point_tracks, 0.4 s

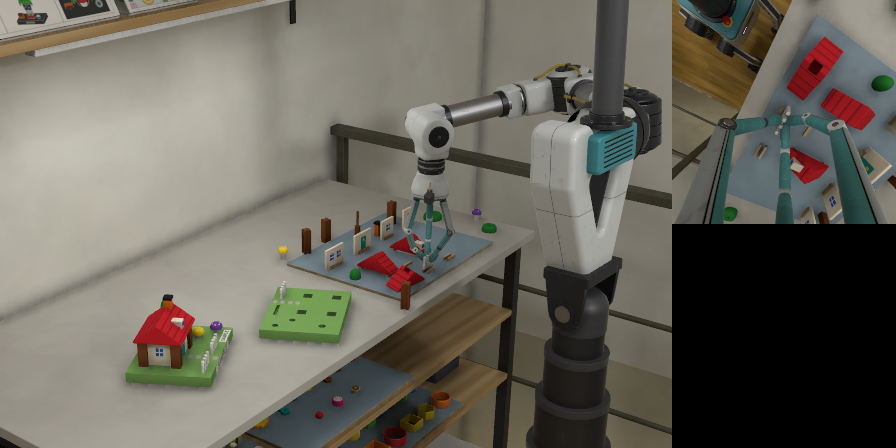R 207 73 2399, 0 93 37, -80 -22 55, 2, tips 0 -9 199, 6 4 198, -4 4 199. Base. Camera 1001, 0 -93 -37
0: (428.7, 205.5, 2.354)
1: (431.1, 256.4, 2.393)
2: (422.7, 254.1, 2.405)
3: (0.000, -0.009, 0.199)
4: (0.006, 0.004, 0.198)
5: (-0.004, 0.004, 0.199)
base: (0.000, 0.000, 0.000)

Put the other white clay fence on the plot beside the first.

0: (401.7, 189.6, 2.295)
1: (403.3, 242.5, 2.331)
2: (397.8, 239.6, 2.347)
3: (0.000, 0.000, 0.196)
4: (-0.001, -0.001, 0.195)
5: (0.004, -0.003, 0.195)
